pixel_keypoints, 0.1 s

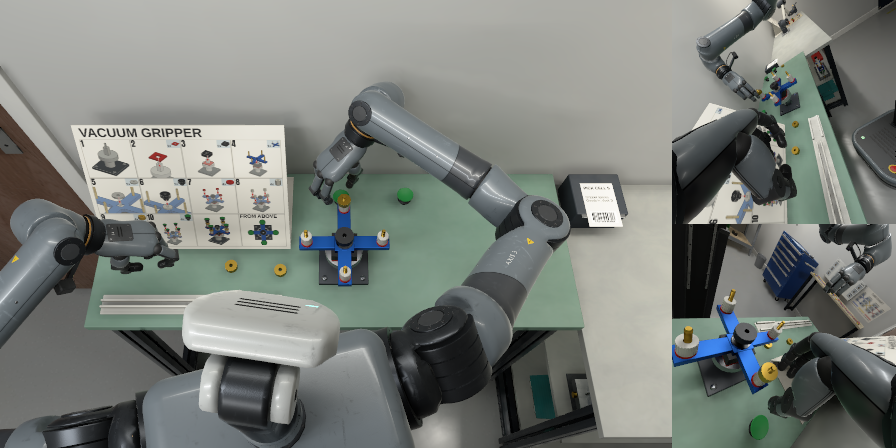R 5 -72 1146, 0 45 89, -84 49 -24, 39, tips 17 19 124, 26 75 125, 6 74 124, -13 40 67. L -340 76 1007, 0 46 89, -94 30 -16, 13, tips 17 -26 108, 26 -67 109, 6 -44 75, -13 -41 66. Camera 1141, 0 -45 -89

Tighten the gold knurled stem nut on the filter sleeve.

R502428481512464483491482484t501501500i500499500m500501500r500500500 L293519499306565499324557499t500500500i500500500m500500499r500500500
